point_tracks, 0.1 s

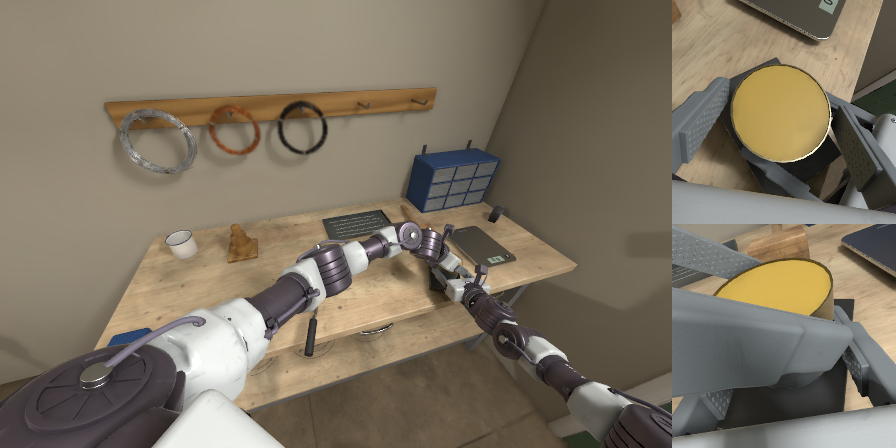R 383 155 780, -10 -36 93, 99 -6 8, 75. L 384 125 755, 64 31 70, 50 53 -69, 95. Camera 642, 0 -79 -61
0: (467.2, 289.7, 0.669)
1: (431.9, 268.7, 0.777)
2: (457.9, 266.6, 0.784)
10: (437.3, 252.4, 0.671)
11: (464.2, 271.8, 0.715)
12: (435.1, 249.7, 0.795)

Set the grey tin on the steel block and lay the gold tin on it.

0: (467.1, 289.7, 0.670)
1: (433.3, 268.6, 0.777)
2: (456.6, 266.7, 0.784)
10: (436.7, 252.5, 0.671)
11: (463.6, 271.8, 0.715)
12: (434.6, 249.7, 0.795)
